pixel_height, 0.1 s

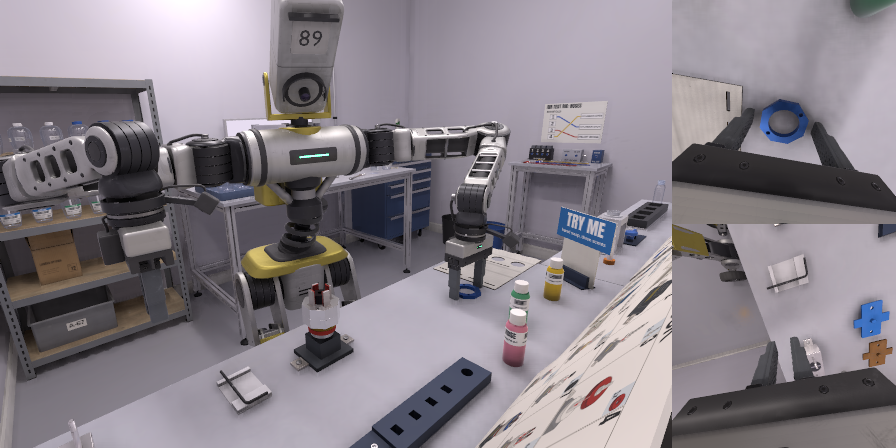R -249 233 427, 1 100 0, 59 0 -81, 19. L 283 382 744, 0 100 0, -80 0 -59, 80. Base. Camera 394, -1 28 96, 100 4 0

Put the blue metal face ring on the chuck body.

R155307162500500500500 L465287013500500500460 B500500500
